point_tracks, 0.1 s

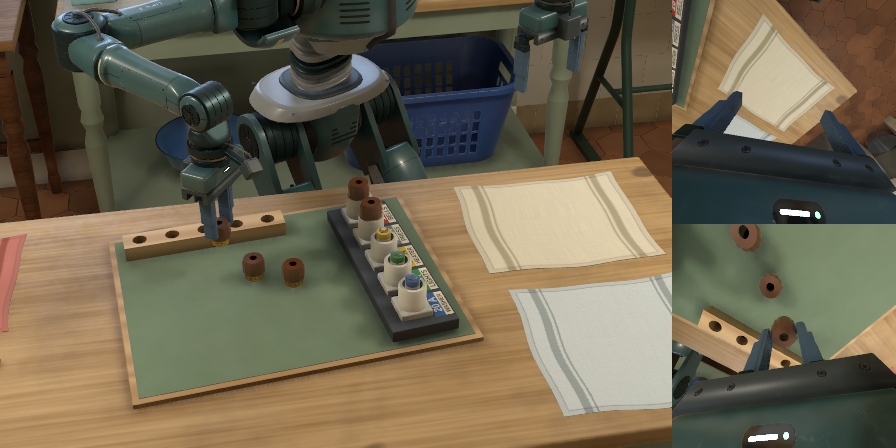R -184 0 1649, 2 83 56, -44 51 -74, 35. L 349 -248 1727, 2 83 56, 81 -35 48, 110. Base. Camera 1849, -2 -83 -56
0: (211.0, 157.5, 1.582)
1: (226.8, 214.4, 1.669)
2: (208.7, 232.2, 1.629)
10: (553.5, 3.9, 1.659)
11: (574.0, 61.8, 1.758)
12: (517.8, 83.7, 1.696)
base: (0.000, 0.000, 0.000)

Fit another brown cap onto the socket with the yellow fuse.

0: (250.8, 151.9, 1.573)
1: (257.8, 214.5, 1.649)
2: (254.5, 221.8, 1.633)
10: (553.7, 3.9, 1.659)
11: (574.1, 61.9, 1.758)
12: (517.9, 83.7, 1.696)
